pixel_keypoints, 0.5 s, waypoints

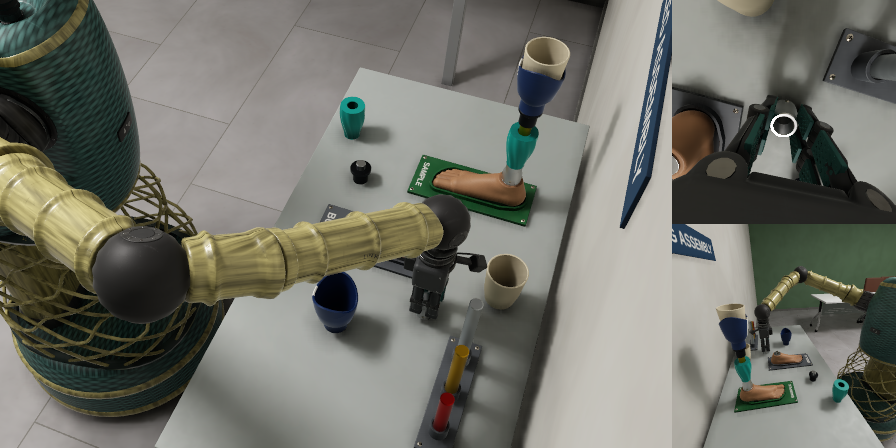R 166 136 1336, 0 60 80, -36 74 -56, 28. Base. Camera 1192, 0 -60 -80

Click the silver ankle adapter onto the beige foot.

R597541485592592480589604492 B500500500
